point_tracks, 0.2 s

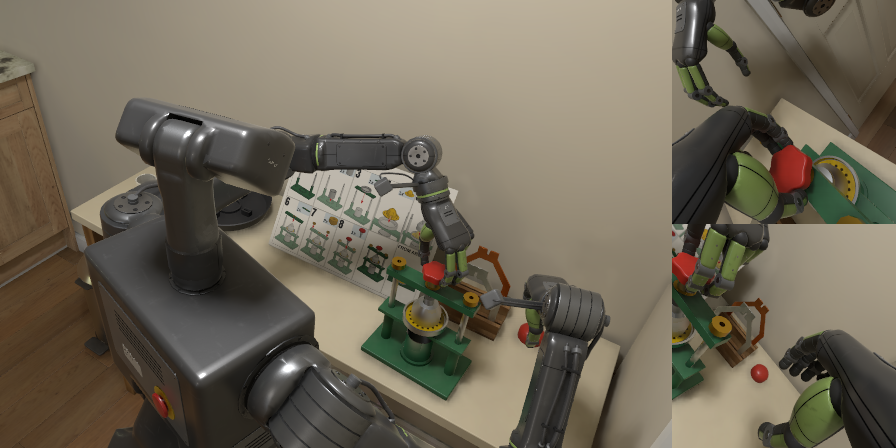R 331 165 962, 5 66 75, 22 -74 63, 62, tips 15 8 124, 21 85 125, 4 85 125, -13 86 122, -28 88 109. L 189 87 1071, -6 78 62, -56 -54 63, 46, tips 16 -17 124, 24 -77 126, 6 -77 125, -10 -42 56, -22 -42 51. Base. Camera 977, 7 -78 -62
0: (545.7, 278.8, 0.872)
1: (529.7, 341.2, 0.936)
2: (529.8, 300.3, 0.988)
3: (0.015, 0.008, 0.124)
4: (0.021, 0.085, 0.125)
5: (0.004, 0.085, 0.125)
6: (-0.013, 0.086, 0.122)
7: (-0.028, 0.088, 0.109)
10: (446.8, 219.3, 0.996)
11: (423.8, 259.1, 1.091)
12: (447.0, 279.7, 1.050)
13: (0.016, -0.017, 0.124)
14: (0.024, -0.077, 0.126)
15: (0.006, -0.077, 0.125)
16: (-0.010, -0.042, 0.056)
17: (-0.022, -0.042, 0.051)
base: (0.000, 0.000, 0.000)

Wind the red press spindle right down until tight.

0: (545.7, 278.8, 0.872)
1: (529.8, 341.3, 0.936)
2: (529.8, 300.3, 0.988)
6: (-0.013, 0.085, 0.122)
10: (447.4, 219.3, 0.996)
11: (426.9, 261.3, 1.087)
12: (444.4, 277.4, 1.054)
13: (0.016, -0.035, 0.121)
14: (0.023, -0.068, 0.124)
15: (0.006, -0.068, 0.123)
17: (-0.021, -0.041, 0.051)
